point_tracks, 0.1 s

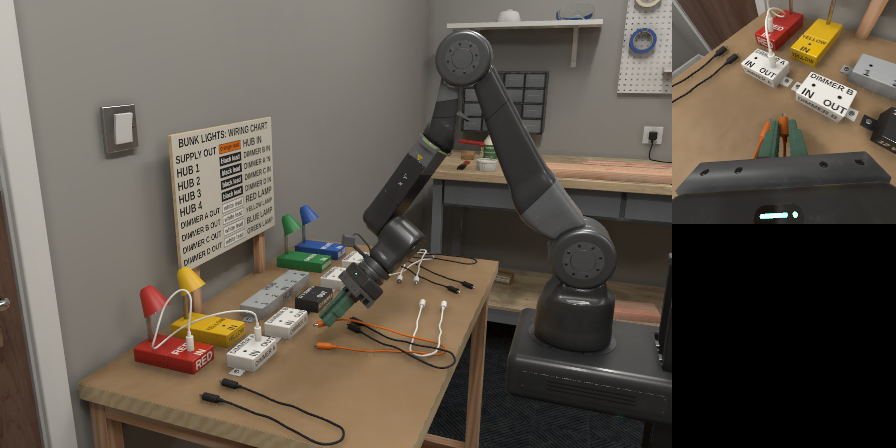R -17 194 1220, -70 72 -1, -28 -25 93, 12. Base. Camera 567, -1 -96 -27
0: (367.3, 275.0, 1.221)
1: (328.9, 319.8, 1.205)
2: (324.8, 313.6, 1.235)
base: (0.000, 0.000, 0.000)

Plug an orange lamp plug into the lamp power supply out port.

0: (361.1, 264.4, 1.230)
1: (327.3, 311.9, 1.217)
2: (323.9, 308.1, 1.236)
